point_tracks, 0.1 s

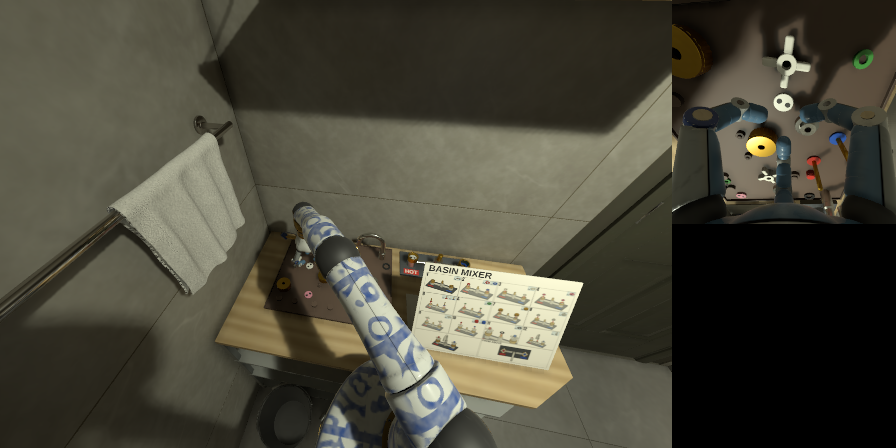R -110 142 956, -1 71 70, 70 -50 52, 39, tips 0 -28 133, 24 14 133, -24 14 133. Base. Camera 835, 0 -71 -71
0: (305.6, 238.3, 0.872)
1: (302.3, 262.2, 0.940)
2: (313.4, 253.8, 0.971)
3: (0.000, -0.028, 0.133)
4: (0.024, 0.014, 0.133)
5: (-0.024, 0.014, 0.133)
base: (0.000, 0.000, 0.000)

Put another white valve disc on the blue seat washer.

0: (305.7, 238.7, 0.873)
1: (302.3, 262.6, 0.942)
2: (313.4, 254.1, 0.973)
5: (-0.025, 0.014, 0.133)
